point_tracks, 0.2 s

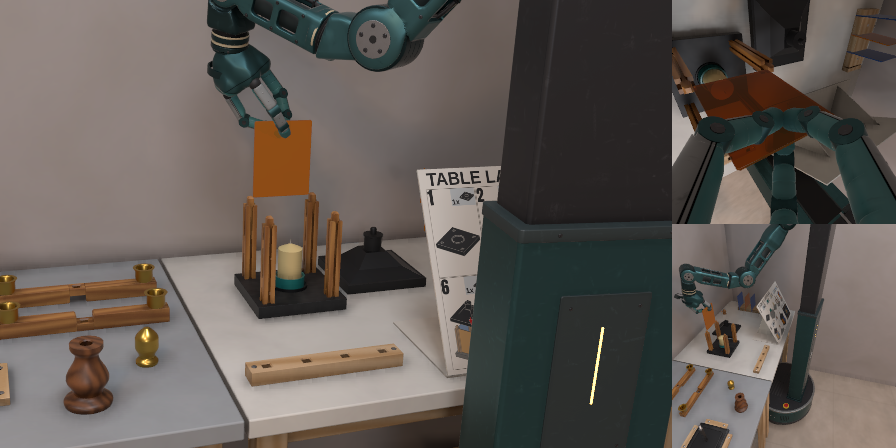R -91 -158 1468, 53 76 37, 84 -43 -34, 1, tips 0 -8 152, 6 3 152, -10 6 153. Base. Camera 1350, 5 -95 -31
0: (237.7, 67.0, 1.423)
1: (274.4, 130.0, 1.471)
2: (284.7, 124.1, 1.464)
3: (0.000, -0.008, 0.152)
4: (0.006, 0.003, 0.152)
5: (-0.010, 0.006, 0.153)
base: (0.000, 0.000, 0.000)

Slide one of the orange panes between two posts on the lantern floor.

0: (237.6, 70.1, 1.425)
1: (274.4, 132.9, 1.472)
2: (284.3, 127.3, 1.466)
3: (0.000, 0.000, 0.147)
4: (-0.005, -0.003, 0.145)
5: (0.005, -0.003, 0.145)
